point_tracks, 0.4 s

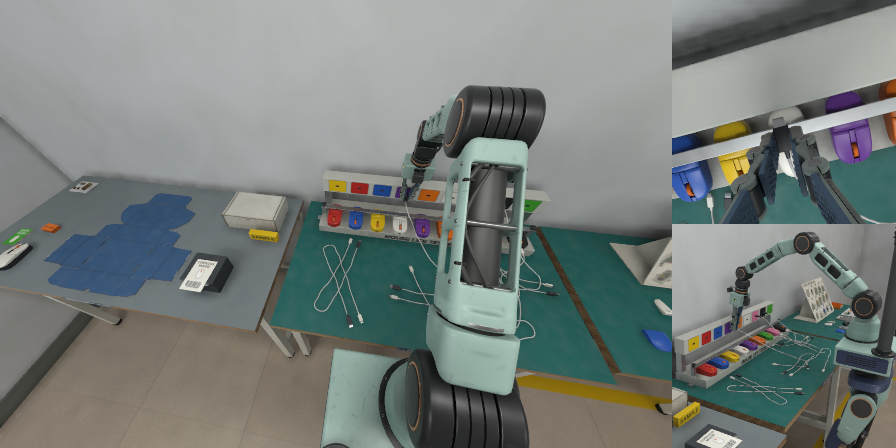R 273 -109 868, 2 51 86, 99 13 -10, 15. Base. Camera 771, 0 -65 -76
0: (414.3, 173.2, 0.765)
1: (400.9, 194.5, 0.870)
2: (410.1, 195.5, 0.866)
base: (0.000, 0.000, 0.000)

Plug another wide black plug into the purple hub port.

0: (414.4, 170.5, 0.773)
1: (401.9, 191.8, 0.878)
2: (409.3, 192.6, 0.875)
